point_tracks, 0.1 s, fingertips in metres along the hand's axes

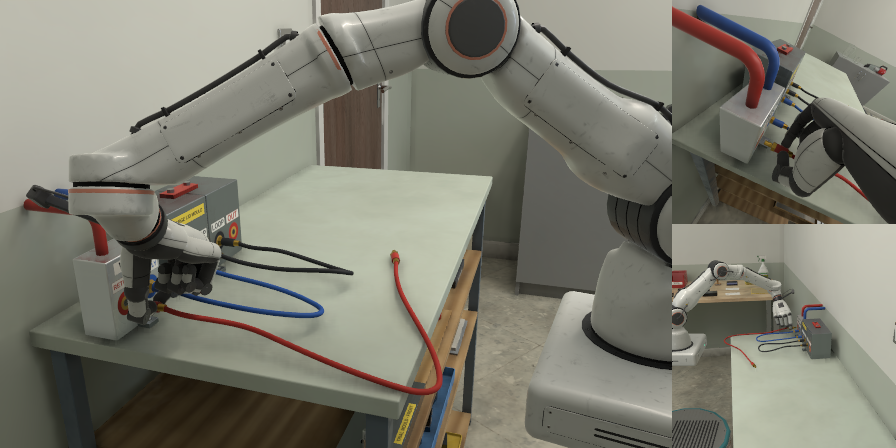R -264 130 879, -18 88 44, 33 -37 87, 0, tips 25 52 154, 26 80 156, 9 64 89, -15 61 80, -31 60 72. Base. Camera 442, -2 -95 -32
0: (160.2, 240.2, 0.826)
1: (152.0, 314.3, 0.870)
2: (160.1, 307.6, 0.888)
3 thumb: (0.025, 0.052, 0.154)
4 index: (0.026, 0.080, 0.156)
5 middle: (0.009, 0.064, 0.089)
6 ring: (-0.015, 0.061, 0.080)
7 little: (-0.031, 0.060, 0.072)
base: (0.000, 0.000, 0.000)

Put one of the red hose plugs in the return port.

0: (154.2, 239.2, 0.830)
1: (145.6, 312.9, 0.874)
2: (153.8, 306.3, 0.891)
3 thumb: (0.030, 0.080, 0.138)
4 index: (0.032, 0.053, 0.138)
6 ring: (-0.015, 0.062, 0.079)
7 little: (-0.031, 0.059, 0.072)
